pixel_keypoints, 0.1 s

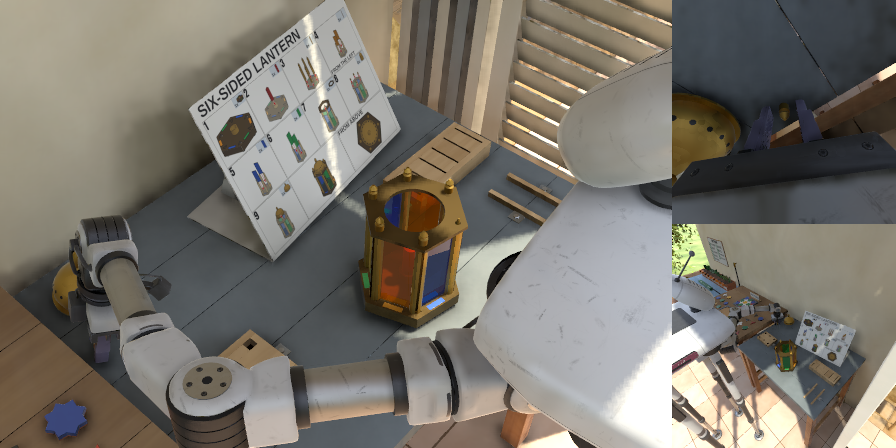R -365 185 1351, -21 73 65, 36 68 -64, 32. Base. Camera 1123, 1 -69 -72

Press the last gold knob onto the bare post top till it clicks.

R266599500263671493265685508
